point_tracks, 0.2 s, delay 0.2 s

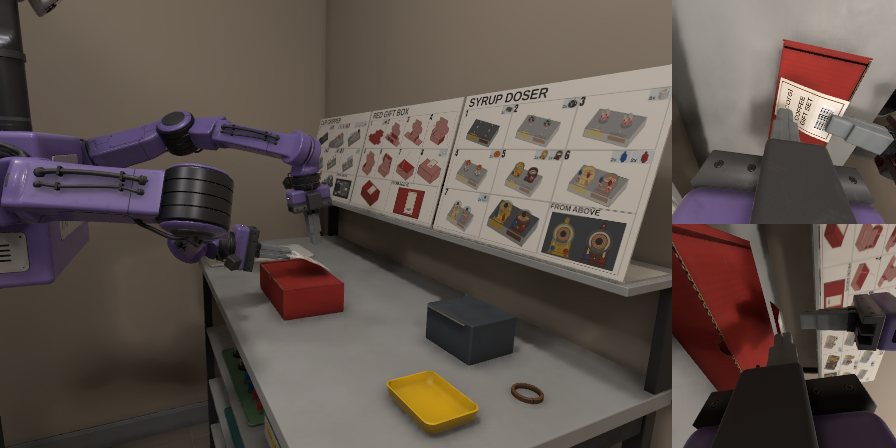R -120 67 945, 90 15 42, 21 -97 -9, 0. L -49 34 971, 14 96 24, -91 22 -36, 0. Base. Camera 1225, 2 -98 -18
0: (232.1, 245.4, 0.895)
1: (282.8, 256.0, 0.946)
2: (284.5, 247.7, 0.944)
10: (306.3, 188.0, 0.942)
11: (310.5, 238.2, 0.967)
12: (318.2, 236.2, 0.974)
base: (0.000, 0.000, 0.000)

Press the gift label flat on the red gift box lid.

0: (229.0, 258.2, 0.896)
1: (279.8, 268.1, 0.948)
2: (281.4, 259.9, 0.946)
10: (306.9, 194.5, 0.944)
11: (311.0, 244.4, 0.969)
12: (318.8, 242.4, 0.976)
